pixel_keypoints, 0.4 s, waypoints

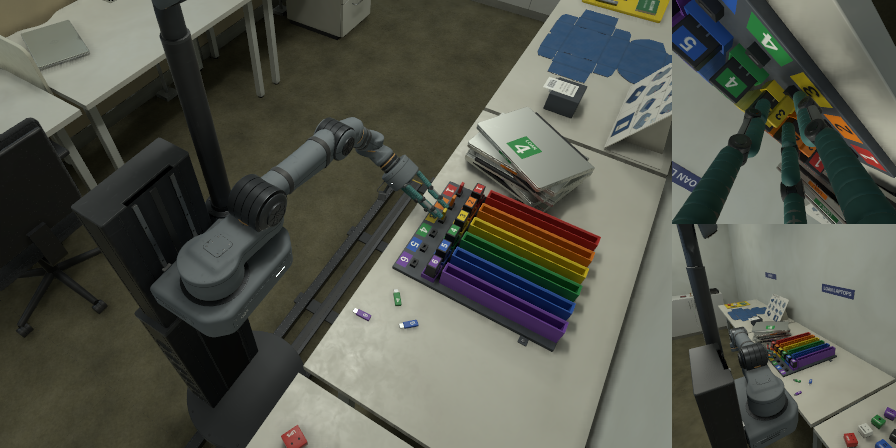R 316 -40 1470, 73 68 12, -43 31 85, 33. Base. Camera 1192, 0 -61 -79

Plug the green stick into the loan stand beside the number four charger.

R575395437 B500500500
